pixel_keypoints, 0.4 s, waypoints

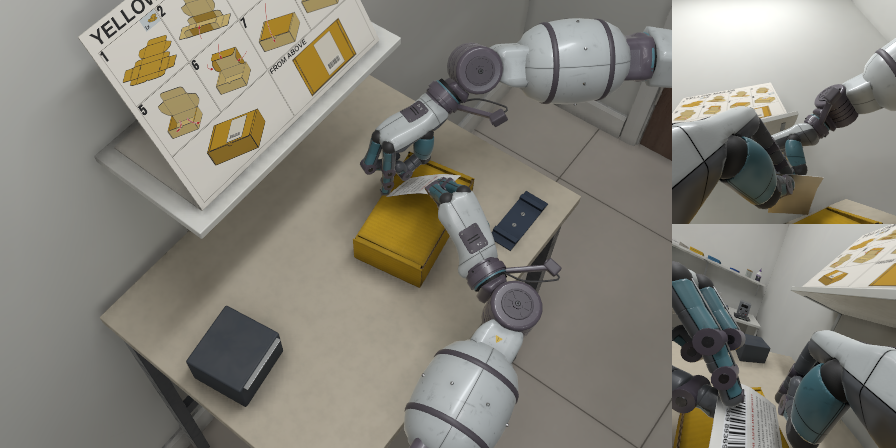R 88 -68 1460, -26 78 57, -86 9 -51, 0, tips 29 54 100, 26 59 153, 8 54 93. L 177 -59 1409, -29 -46 84, 42 73 55, 0, tips 22 -45 152, 26 -61 154, 9 -56 78. Base. Camera 1338, -5 -53 -85

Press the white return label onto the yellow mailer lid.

R569355500553440500544441500t500501500i500501500m500500500 L632495500604453500600440500t501494498i501506498m500500501 B500500500
